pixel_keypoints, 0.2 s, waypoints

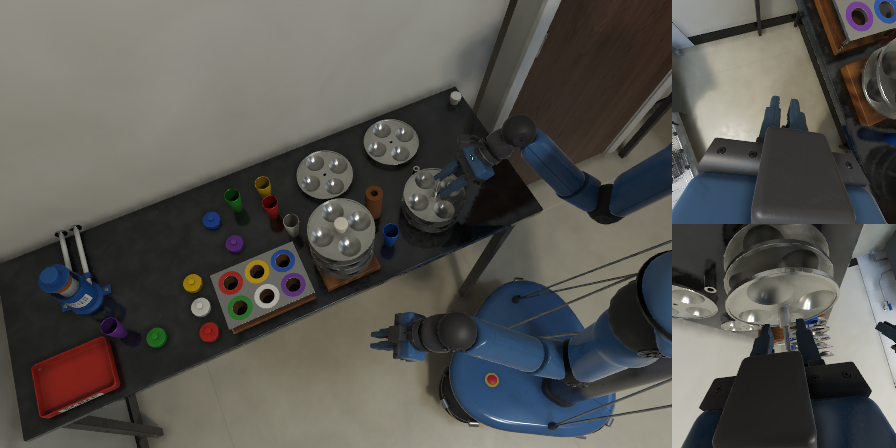R 272 -101 1260, -63 49 60, 28 86 -42, 34. L 96 264 1129, -62 26 74, 9 -92 39, 14. Base. Camera 1234, -3 -43 -90

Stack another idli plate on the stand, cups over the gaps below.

R652386498609417493616436502 L580665500 B500500500
